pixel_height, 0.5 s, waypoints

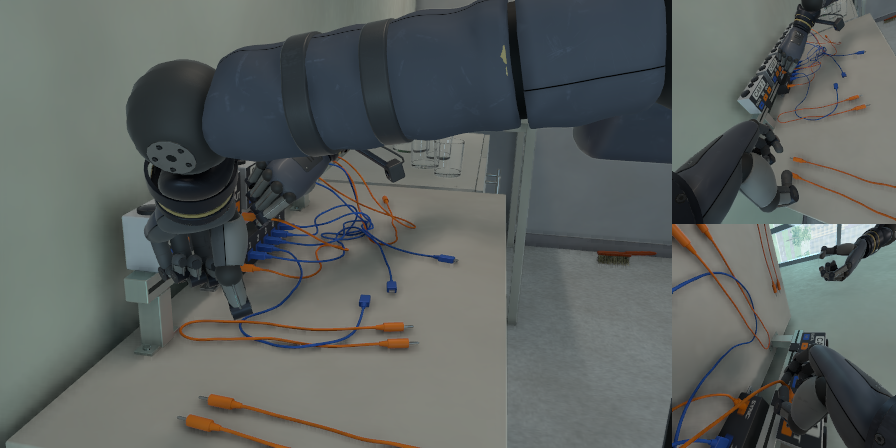R -107 289 892, -62 76 20, -30 0 -95, 0, tips 18 37 106, 19 53 108, 7 45 63, -10 43 56, -21 42 52. L -91 254 546, 16 98 8, 37 2 -93, 16, tips 17 -25 106, 17 -68 107, 6 -44 74, -10 -40 66, -21 -39 60. Base. Camera 397, 0 31 95, 100 -1 0

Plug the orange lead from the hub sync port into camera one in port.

R253222108500500499500t501504498i500496498m500500500r500500500l500500500 L232303143500500500499t500500501m500500499r500499500l500500500 B500500500
